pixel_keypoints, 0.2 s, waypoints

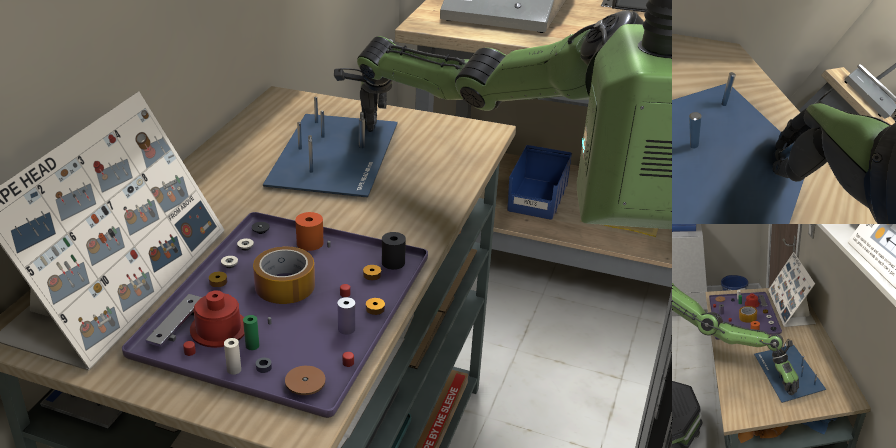R 77 -231 2022, 2 85 53, 2 -53 85, 17, tips 15 30 124, 24 63 125, 6 63 126, -10 43 56. Base. Camera 918, -2 -84 -54

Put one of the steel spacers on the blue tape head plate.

R532270499532351498532338500t500497500i500503500m500503500r500500500 B500500500
